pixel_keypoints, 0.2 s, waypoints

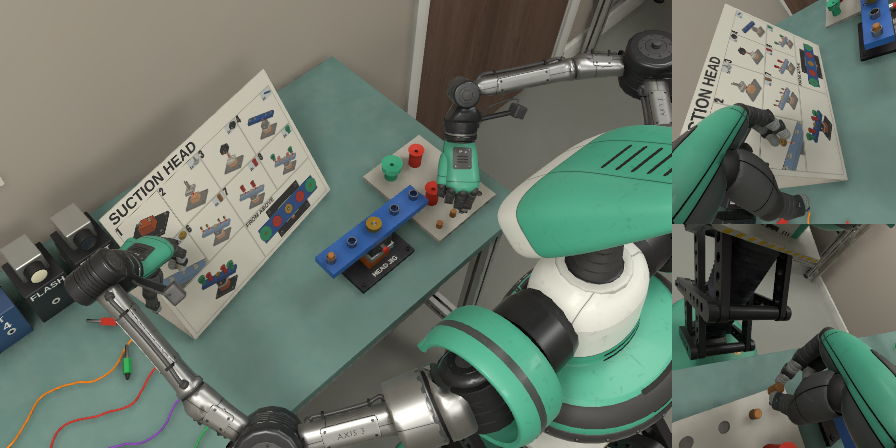R 243 -41 1435, 1 56 83, -3 83 -56, 0, tips 15 36 125, 16 58 126, 7 45 64, -10 42 57, -22 41 51. L -274 98 1198, 0 55 83, -29 80 -53, 65, tips 15 -7 125, 24 -87 126, 7 -87 125, -10 -41 66, -21 -39 59. Base. Camera 2099, -1 -56 -83

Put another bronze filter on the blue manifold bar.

R617421464609477465609486467t501512496i502489496m500500500r499500500l500500500 L315531500319625499341555501t500500500i500500500m500500500l500500500 B500500500
